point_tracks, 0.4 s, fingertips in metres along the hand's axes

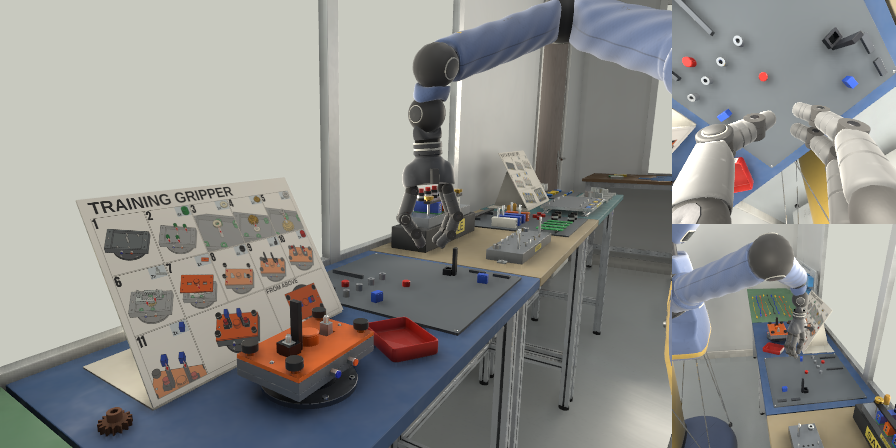R 205 29 1000, 7 98 19, 99 -8 10, 20, tips 0 -22 177, 15 21 178, -15 20 178. Base. Camera 342, -1 -98 -19
0: (427.6, 181.6, 0.977)
1: (420.1, 237.3, 0.998)
2: (438.0, 235.7, 1.002)
3 thumb: (0.000, -0.022, 0.177)
4 index: (0.015, 0.021, 0.178)
5 middle: (-0.015, 0.020, 0.178)
base: (0.000, 0.000, 0.000)

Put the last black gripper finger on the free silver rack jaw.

0: (443.3, 182.2, 1.060)
1: (436.3, 233.5, 1.082)
2: (452.8, 232.1, 1.084)
